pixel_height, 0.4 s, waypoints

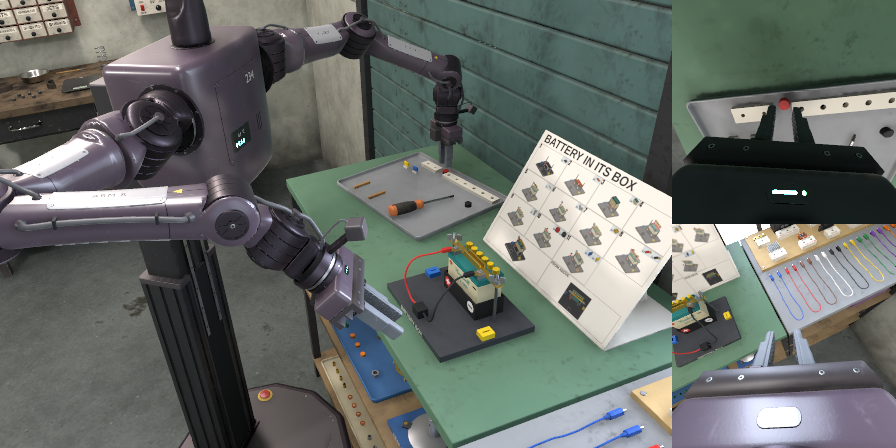R 34 547 614, 70 71 -4, -5 0 -100, 26. L 265 768 1558, 0 100 0, 34 0 -94, 23. Base. Camera 814, -4 52 85, 100 8 0

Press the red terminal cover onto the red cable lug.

R391320267 L445166027501500499477 B500500500
